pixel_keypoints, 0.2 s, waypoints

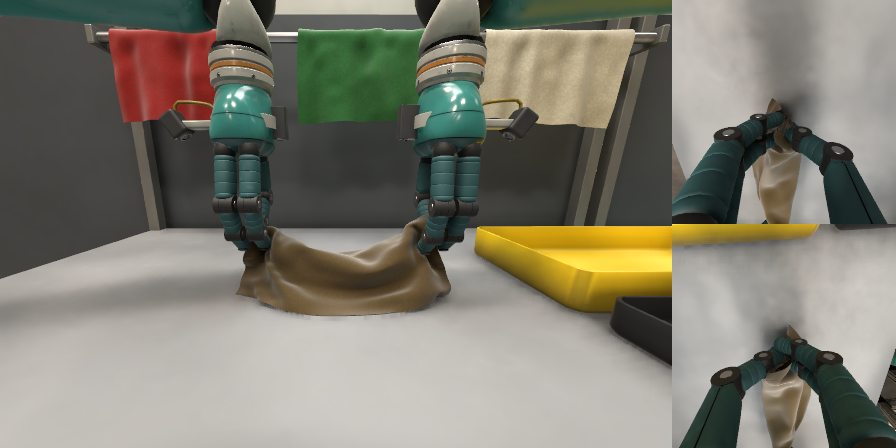R 107 15 258, -1 98 19, -1 19 -98, 0, tips 0 -8 145, 12 -2 145, -12 5 147. L -91 11 270, 1 98 20, 1 -20 98, 0, tips 0 6 146, 12 -8 147, -12 -8 146. Base. Head 0 13. Camera 134, 0 -98 -22

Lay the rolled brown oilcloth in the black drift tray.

R608328490593503500603510482t500524486i500484490m500479489 L410331491t500473483i500522489m500519490 B500500500 E500501
